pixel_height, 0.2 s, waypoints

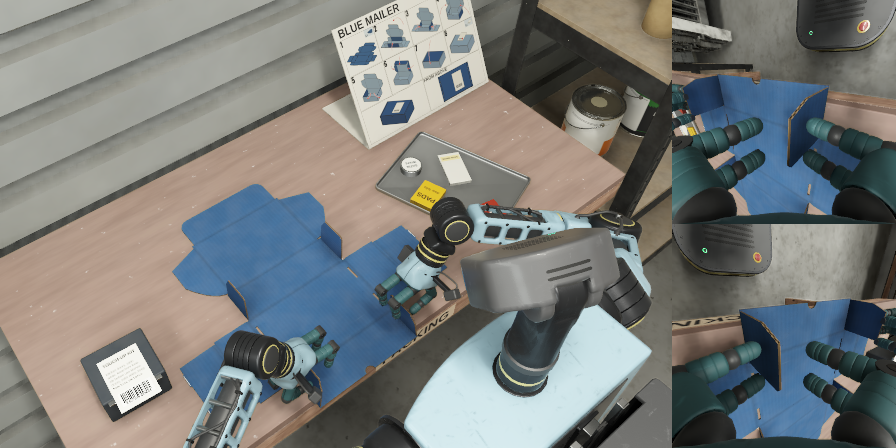R 116 1129 700, -42 85 -33, -66 -53 -52, 39, tips 19 -28 112, 19 27 111, -19 27 111, -19 -27 111. L -35 1129 580, 42 85 34, -66 53 -53, 38, tips 19 27 112, 19 -26 111, -19 -26 111, -19 27 111. Base. Camera 1193, 0 78 63, 100 0 0

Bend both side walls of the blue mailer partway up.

R412291066502499496499t500500499i500500500m500500500r500499500 L287380067497501503499t500500499i500500500m500500500r500501500 B500500500
